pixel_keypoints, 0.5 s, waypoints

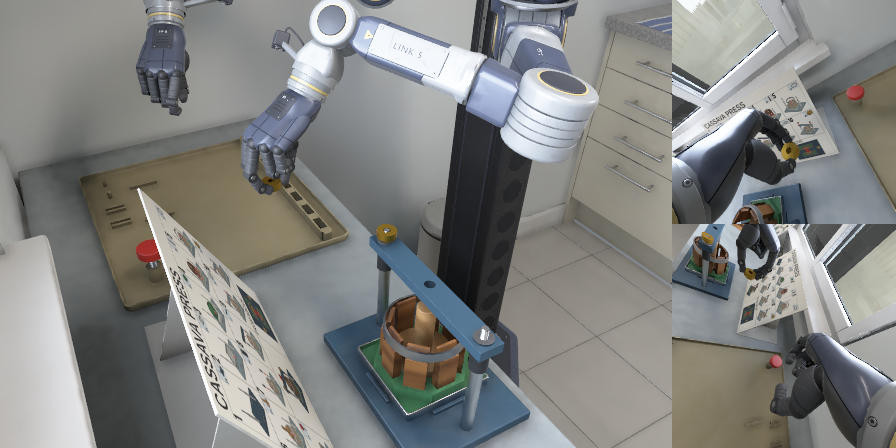R -270 -199 1043, 0 81 59, 2 59 -81, 20, tips 16 23 106, 17 71 108, 6 43 74, -10 41 66, -21 39 60. L -94 -64 888, 0 81 59, 77 -37 52, 19, tips 15 -28 124, 24 -64 125, 7 -60 125, -10 -43 56, -22 -42 51. Base. Camera 725, -1 -81 -59

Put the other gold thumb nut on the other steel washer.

R333227500347320502343337497t500500500i500500500m500500500r500500500l499500500 L553388364554502374544516377t502480493i499510497m499510496r500500500l500500500 B500500500
